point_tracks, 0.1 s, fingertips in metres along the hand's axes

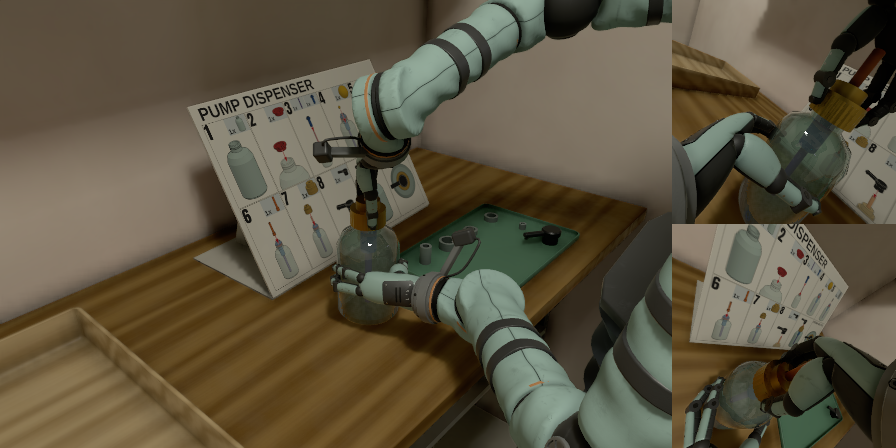R 46 -18 808, 2 89 45, -3 -45 89, 42, tips 11 9 104, 20 64 105, 6 63 105. L 43 64 834, -23 -21 95, 97 -13 21, 81, tips 13 14 101, 18 -81 106, 4 -81 106. Base. Camera 513, -2 -89 -45
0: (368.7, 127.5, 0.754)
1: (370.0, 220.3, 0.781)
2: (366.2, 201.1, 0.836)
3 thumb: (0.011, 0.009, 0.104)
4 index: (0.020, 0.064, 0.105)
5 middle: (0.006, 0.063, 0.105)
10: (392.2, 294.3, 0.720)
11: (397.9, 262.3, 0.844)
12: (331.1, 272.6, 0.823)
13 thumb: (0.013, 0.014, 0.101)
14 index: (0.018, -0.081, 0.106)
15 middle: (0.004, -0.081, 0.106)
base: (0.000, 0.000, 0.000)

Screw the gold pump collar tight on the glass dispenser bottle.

0: (368.3, 127.2, 0.754)
1: (369.4, 217.6, 0.787)
2: (366.2, 203.1, 0.829)
3 thumb: (0.015, 0.029, 0.101)
4 index: (0.019, 0.054, 0.103)
5 middle: (0.006, 0.054, 0.102)
10: (392.5, 294.3, 0.720)
11: (394.1, 263.1, 0.843)
12: (335.6, 272.2, 0.825)
13 thumb: (0.012, 0.002, 0.104)
14 index: (0.017, -0.061, 0.108)
15 middle: (0.004, -0.070, 0.106)
